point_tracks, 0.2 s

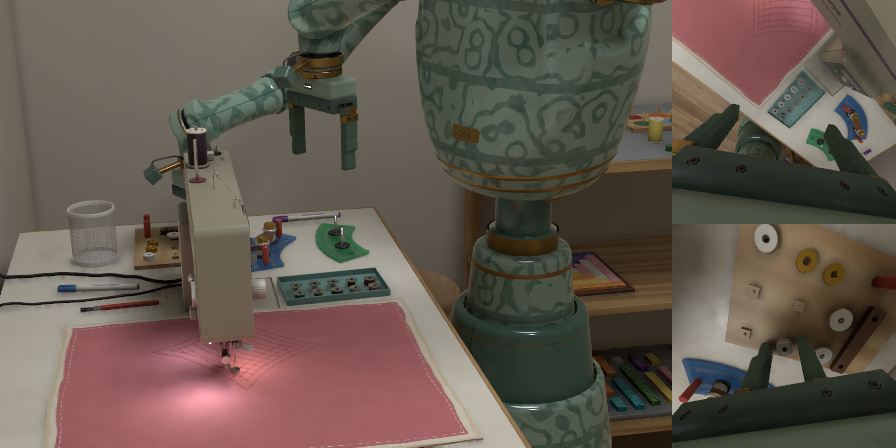R -242 24 1989, 2 94 34, -64 -24 73, 33. L -20 -107 1662, 2 94 33, -63 -24 74, 110. Base. Camera 696, -2 -94 -33
0: (197.3, 172.7, 1.949)
1: (209.7, 239.8, 1.970)
2: (193.5, 232.5, 2.008)
10: (319.9, 73.9, 1.622)
11: (296.2, 144.3, 1.710)
12: (349.5, 161.0, 1.614)
base: (0.000, 0.000, 0.000)

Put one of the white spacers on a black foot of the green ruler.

0: (197.1, 172.5, 1.948)
1: (206.8, 238.5, 1.976)
2: (195.9, 233.5, 2.002)
10: (319.8, 74.0, 1.622)
11: (296.1, 144.3, 1.710)
12: (349.5, 161.0, 1.614)
